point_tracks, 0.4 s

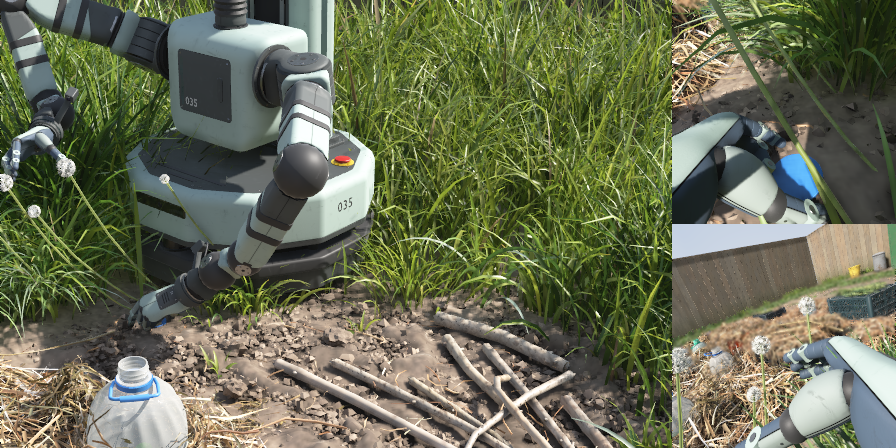R -539 -106 1964, 50 63 -59, -81 11 -58, 81, tips 13 -10 103, 18 89 104, 3 90 105, -11 90 102. L -352 182 2060, -27 53 81, 90 -15 40, 45, tips 13 0 105, 13 -79 106, 5 -36 63, -9 -34 56. Camera 1013, 2 -92 -40
0: (17.9, 127.1, 2.035)
1: (65.9, 163.0, 1.993)
2: (12.5, 167.3, 1.935)
3: (0.013, -0.010, 0.103)
4: (0.018, 0.089, 0.104)
5: (0.003, 0.090, 0.105)
6: (-0.011, 0.090, 0.102)
10: (159.4, 288.0, 1.963)
11: (167.3, 314.8, 2.073)
12: (134.3, 321.2, 2.047)
13: (0.013, 0.000, 0.105)
14: (0.013, -0.079, 0.106)
15: (0.005, -0.036, 0.063)
16: (-0.009, -0.034, 0.056)

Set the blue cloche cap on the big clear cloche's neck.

0: (18.0, 127.2, 2.035)
1: (66.0, 163.1, 1.993)
2: (12.6, 167.3, 1.935)
10: (159.6, 292.3, 1.968)
11: (167.5, 318.9, 2.077)
12: (134.6, 325.2, 2.051)
